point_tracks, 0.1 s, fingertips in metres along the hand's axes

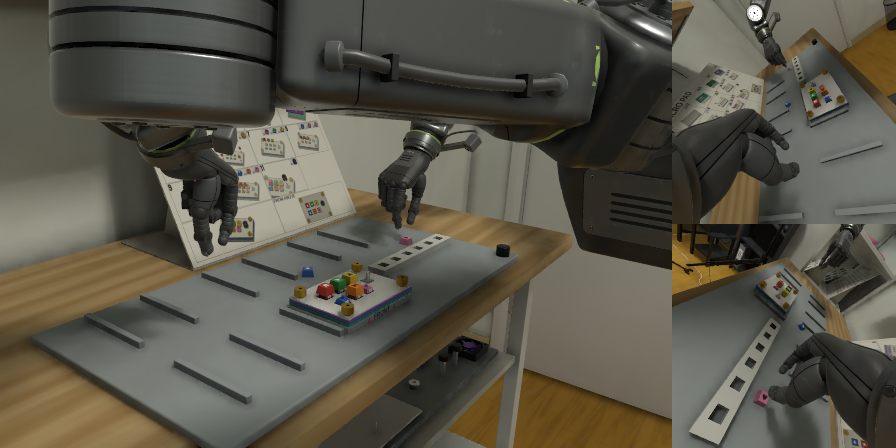R 115 -6 1045, -3 95 30, -67 20 -71, 10, tips 13 23 105, 13 56 105, 5 36 62, -8 34 55, -18 33 50. L -131 18 675, -3 95 30, -32 27 -91, 11, tips 12 -23 104, 12 -56 105, 6 -36 62, -8 -33 56, -18 -33 50. Base. Camera 361, 3 -95 -30
0: (408.2, 148.5, 1.009)
1: (408.9, 217.4, 1.056)
2: (398.2, 221.0, 1.035)
3 thumb: (0.013, 0.023, 0.105)
4 index: (0.013, 0.056, 0.105)
5 middle: (0.005, 0.036, 0.062)
6 ring: (-0.008, 0.034, 0.055)
7 little: (-0.018, 0.033, 0.050)
10: (211.1, 128.8, 0.640)
11: (207.4, 243.6, 0.661)
12: (221.5, 235.2, 0.689)
13 thumb: (0.012, -0.023, 0.104)
14 index: (0.012, -0.056, 0.105)
15 middle: (0.006, -0.036, 0.062)
16 ring: (-0.008, -0.033, 0.056)
17 little: (-0.018, -0.033, 0.050)
base: (0.000, 0.000, 0.000)

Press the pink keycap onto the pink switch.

0: (409.5, 154.5, 1.026)
1: (409.5, 221.8, 1.074)
2: (400.4, 225.9, 1.051)
4 index: (0.012, 0.056, 0.105)
10: (210.9, 128.9, 0.639)
11: (207.3, 243.8, 0.661)
12: (221.4, 235.3, 0.689)
13 thumb: (0.012, -0.022, 0.104)
